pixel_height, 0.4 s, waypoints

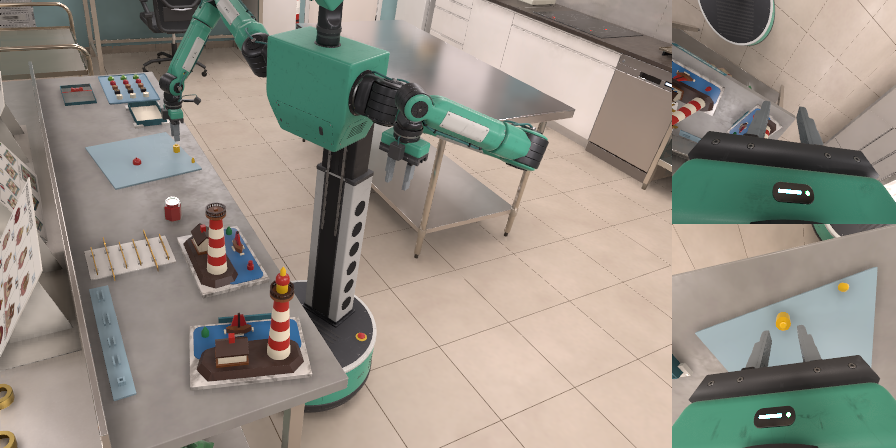R -536 1006 1998, 0 100 -1, 46 -1 -89, 39. L 220 674 1199, -1 100 1, 78 2 -63, 40. Base. Camera 1085, 6 56 82, 100 -10 0

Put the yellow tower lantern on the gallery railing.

R176145033 L396180411 B500500500
